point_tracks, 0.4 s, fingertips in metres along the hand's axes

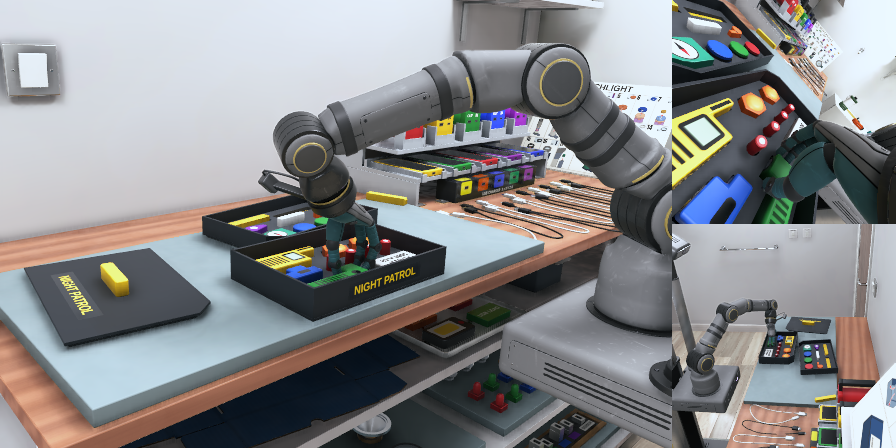R 19 62 872, -5 95 30, 72 -18 68, 30, tips 13 17 104, 18 60 105, 3 60 105. Base. Camera 360, 4 -96 -29
0: (352.8, 184.3, 0.836)
1: (335.6, 270.3, 0.855)
2: (360.2, 262.4, 0.888)
3 thumb: (0.013, 0.017, 0.104)
4 index: (0.018, 0.060, 0.105)
5 middle: (0.003, 0.060, 0.105)
base: (0.000, 0.000, 0.000)

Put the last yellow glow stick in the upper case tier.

0: (356.4, 162.9, 0.847)
1: (336.8, 249.0, 0.863)
2: (365.9, 240.4, 0.904)
3 thumb: (0.013, 0.012, 0.104)
4 index: (0.018, 0.066, 0.105)
5 middle: (0.004, 0.065, 0.105)
